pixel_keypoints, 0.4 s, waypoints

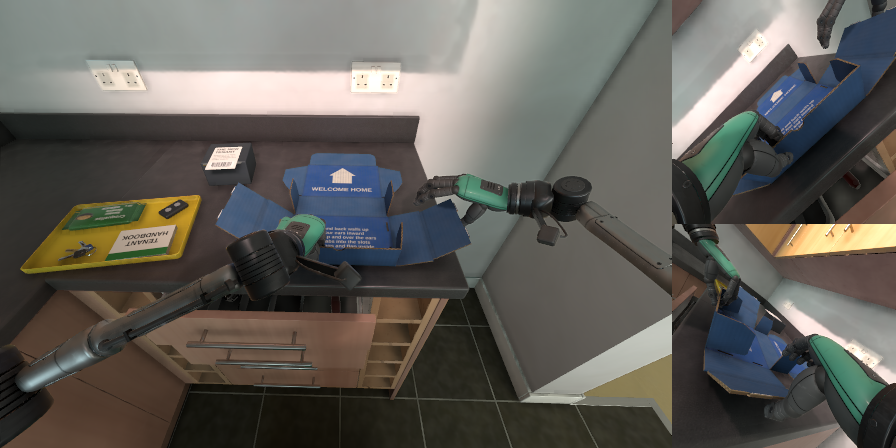R 216 -21 586, -51 42 75, -73 -66 -13, 81, tips 14 -2 124, 21 94 126, 4 94 125, -13 95 122, -27 93 108. L -40 59 526, 4 50 86, -24 84 -48, 0, tips 15 -40 124, 21 -53 126, 5 -51 125, -12 -48 122, -28 -50 109. Base. Head 2 40. Camera 455, 0 -72 -69

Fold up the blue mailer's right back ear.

R629387389592468407560419406t502502501m500500500r500500500l499503499 L471505518477557513481540517t500468484i497526486m500504498r500503498l500499500 B500500500 E500500
